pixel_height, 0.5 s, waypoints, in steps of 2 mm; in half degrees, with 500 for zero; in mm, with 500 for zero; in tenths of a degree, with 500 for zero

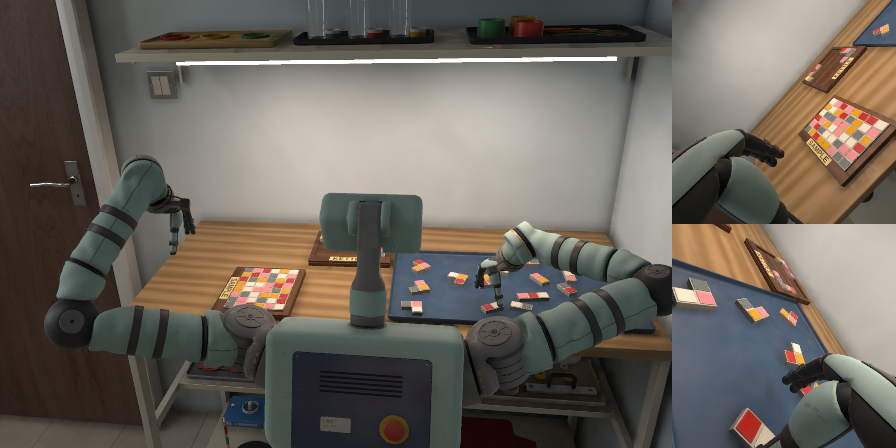R 341 755 1232, 0 100 0, -32 0 95, 80, tips 13 -7 104, 18 86 105, 4 86 105. L -349 549 1150, 0 100 0, -15 0 -99, 81, tips 13 10 103, 18 -89 104, 3 -90 105. Base. Camera 1643, -1 41 91, 100 3 0

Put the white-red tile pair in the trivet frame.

R487292443499500500499t500500500i500499500m500499500 L181239546499500500500 B484492500
